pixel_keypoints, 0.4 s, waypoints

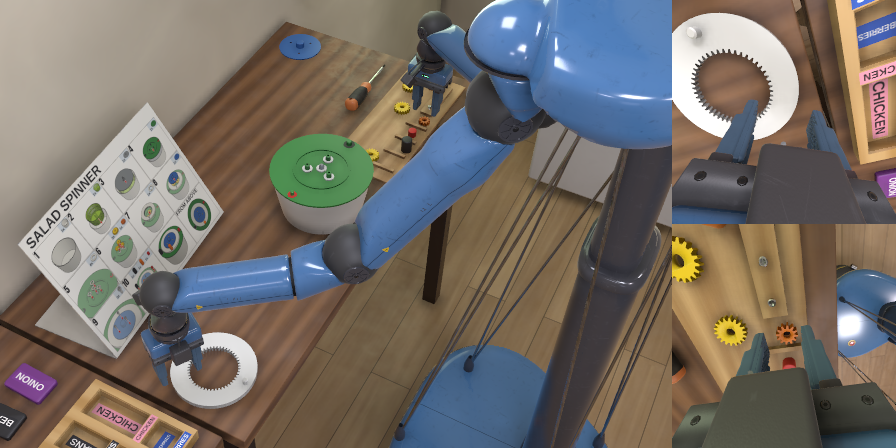R 216 -281 2154, -1 67 74, 87 37 -33, 38. L -287 265 1652, -1 67 74, -86 37 -35, 56. Base. Camera 1458, 0 -67 -74

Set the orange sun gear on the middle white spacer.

R591276507575332505599338510 L335657500
